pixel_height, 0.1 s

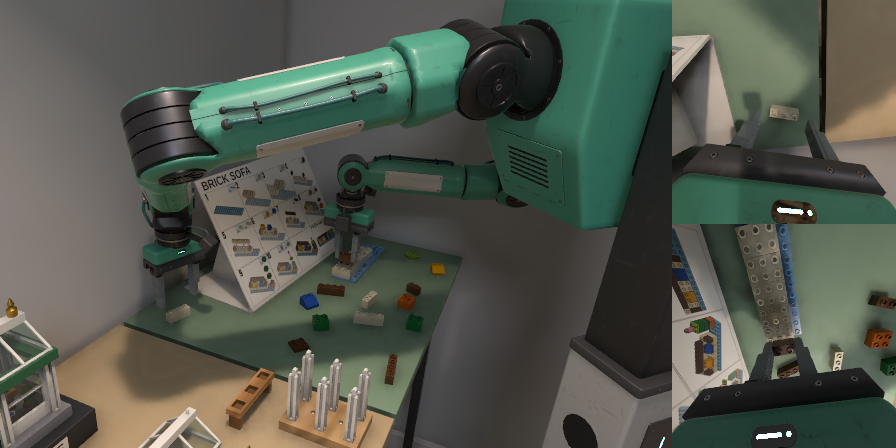R 65 541 1121, 1 100 -1, 91 -1 -41, 31. L -283 554 908, 1 100 0, -65 1 -76, 66. Base. Camera 608, 3 38 92, 100 -7 0

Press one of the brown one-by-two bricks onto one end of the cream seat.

R345257057500499501490 L176294054
